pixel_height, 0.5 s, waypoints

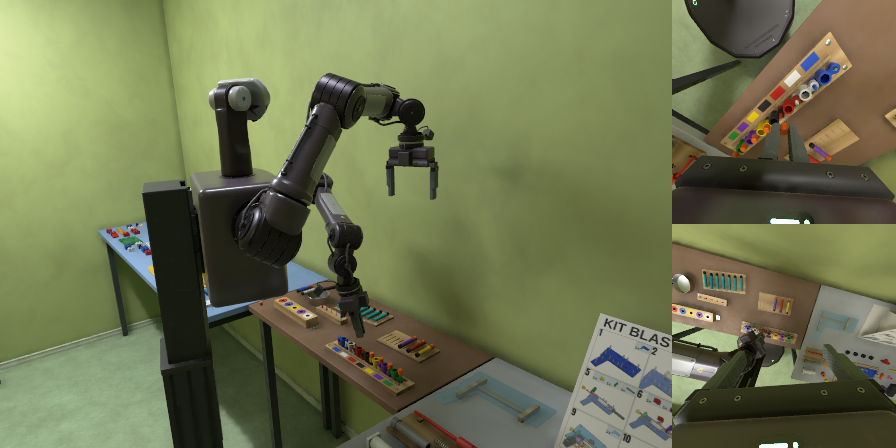R 187 254 1238, 0 100 0, 82 0 -58, 110. L 35 646 1231, 20 98 -5, 24 0 97, 12. Base. Camera 741, -1 26 97, 100 5 0

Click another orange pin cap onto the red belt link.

R411192487 L361338074500501500488 B500500500
